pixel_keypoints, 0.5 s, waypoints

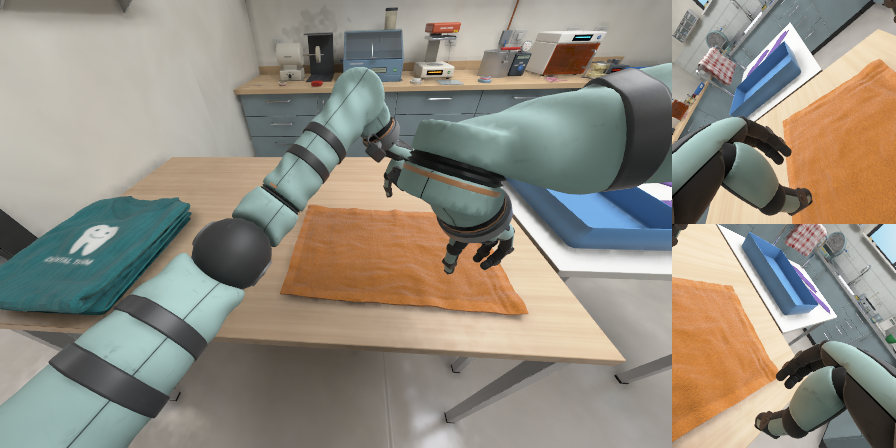R 190 57 330, 3 74 67, 96 -21 19, 40, tips 13 13 105, 18 65 105, 3 66 105. L 137 -71 474, 3 75 67, -96 20 -18, 40, tips 13 -13 104, 17 -66 105, 3 -66 105. Base. Head 6 24. Camera 423, -3 -75 -67

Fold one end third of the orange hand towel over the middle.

R663454523611561518642547515t500500500i500501500m501501500 L574363517549452512576445514t500501500i500499500 B608498437
